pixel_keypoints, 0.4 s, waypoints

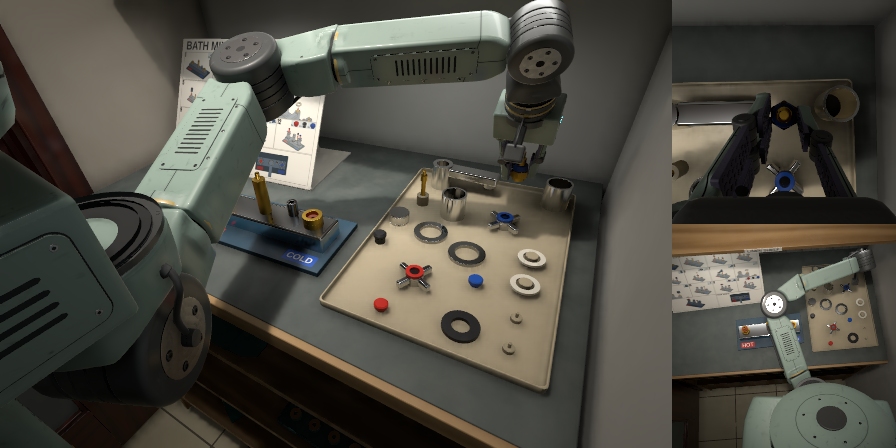R 318 -100 636, 33 46 83, 84 25 -47, 25. Base. Camera 403, -9 -80 -59

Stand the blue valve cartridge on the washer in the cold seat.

R590340431587413440610419445
